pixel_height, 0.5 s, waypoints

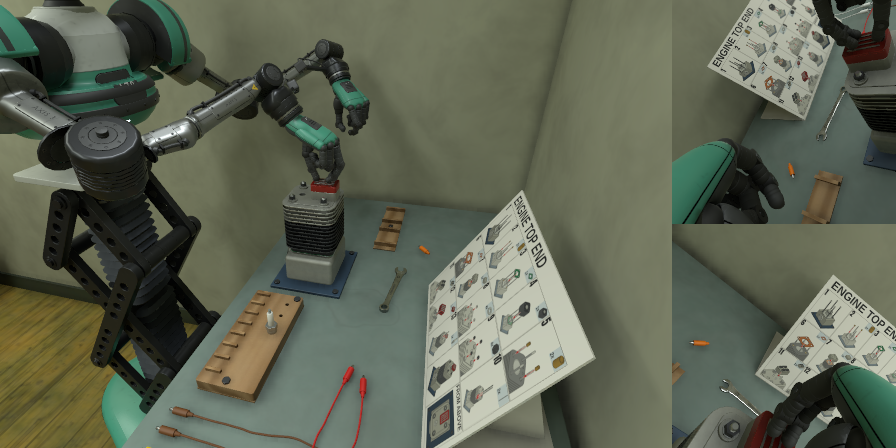R -32 324 786, 3 100 0, 96 -3 -26, 16, tips 15 31 125, 24 62 125, 7 61 125, -10 40 66, -21 39 60. L 27 303 1019, 0 100 2, -56 -2 83, 10, tips 18 -29 106, 18 -64 108, 7 -44 74, -10 -40 66, -21 -39 59. Base. Camera 582, -1 49 87, 100 1 0

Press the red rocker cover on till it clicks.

R322173262499500503501t500501500i501502501m500503502r500500500l501500499 L348134278500500500501t500501500i500500500m500500500r500500500l500500500 B500500500
